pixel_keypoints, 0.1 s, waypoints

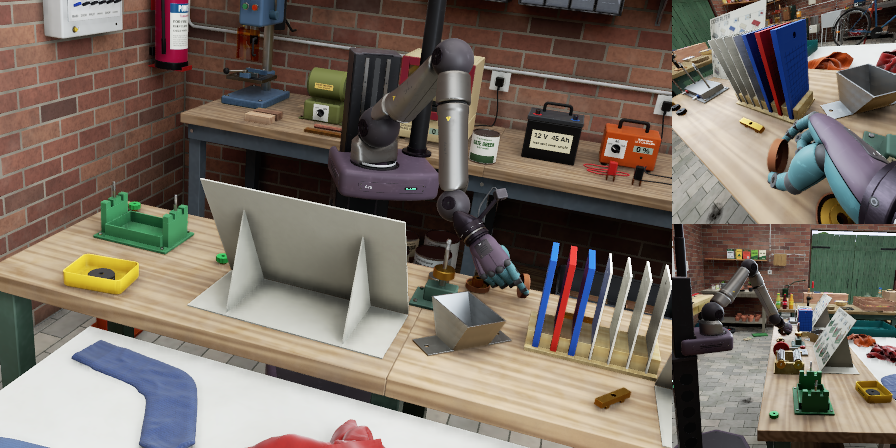R 416 135 1632, 66 71 25, -4 37 -93, 33, tips 15 13 125, 15 77 125, 6 45 63, -10 42 56, -22 42 51. Base. Camera 733, 9 -93 -37

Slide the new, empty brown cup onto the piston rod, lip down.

R648543505680591500683602509t501513499i501489499m500500500r500500500l500500500 B500500500
